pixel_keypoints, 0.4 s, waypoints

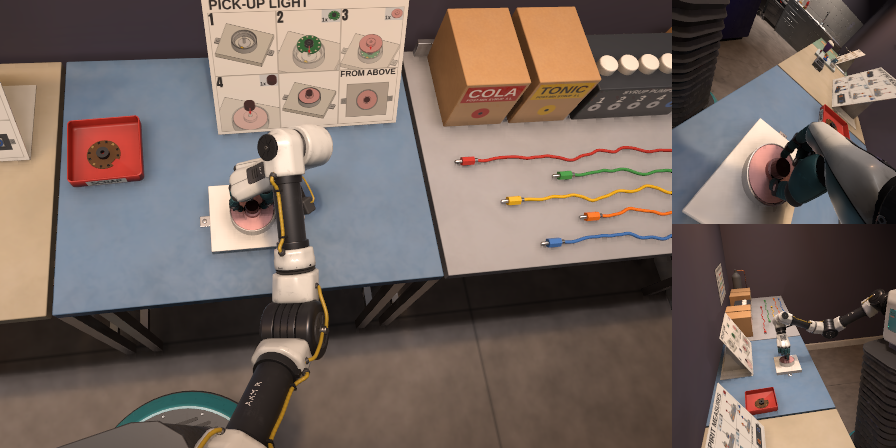R -172 -37 1080, -12 36 92, -97 14 -18, 20, tips 15 23 125, 15 71 126, 7 43 74, -10 40 66, -22 39 59. Base. Camera 1075, 12 -36 -92

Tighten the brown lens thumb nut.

R414433500423470499408473501t500506500i500494500m499500500r500500500l501500500 B500500500
